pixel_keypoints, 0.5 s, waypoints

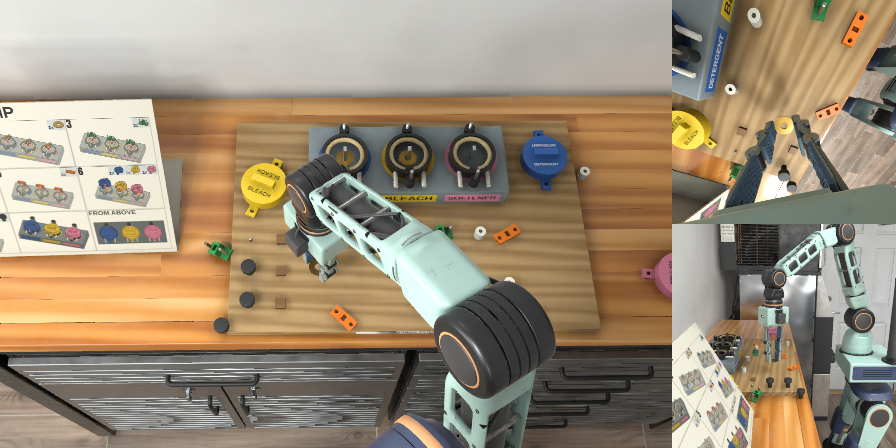R -29 65 1239, -2 41 91, 62 72 -31, 30. Base. Camera 1239, 1 -42 -91

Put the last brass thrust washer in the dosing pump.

R577392502562433501578459503
